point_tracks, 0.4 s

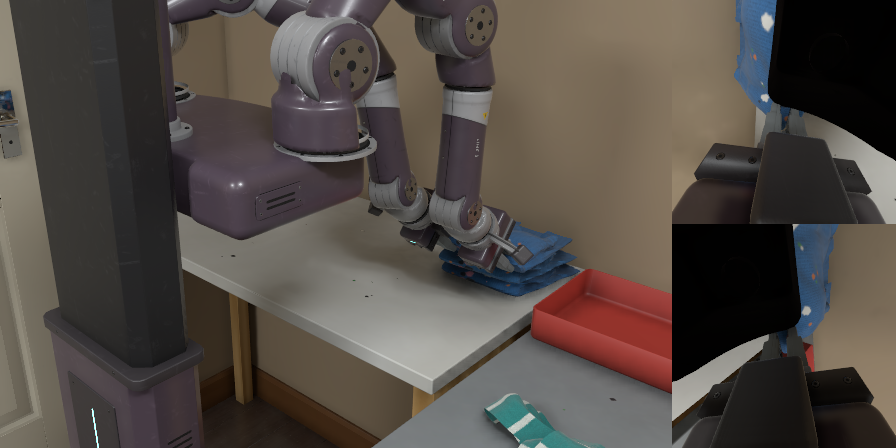R 296 61 1270, 52 39 76, 45 -88 14, 13. L 210 29 1347, 53 38 76, -45 88 -13, 12. Base. Camera 624, 0 -92 -38
0: (480.3, 232.2, 1.179)
1: (502.3, 266.9, 1.267)
2: (510.2, 249.9, 1.272)
10: (420.3, 212.9, 1.256)
11: (445.4, 246.5, 1.345)
12: (452.9, 230.9, 1.349)
base: (0.000, 0.000, 0.000)

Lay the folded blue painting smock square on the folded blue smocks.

0: (480.2, 232.2, 1.178)
1: (497.6, 276.7, 1.264)
2: (514.4, 240.7, 1.274)
10: (420.3, 212.8, 1.256)
11: (441.0, 255.7, 1.342)
12: (457.3, 221.9, 1.352)
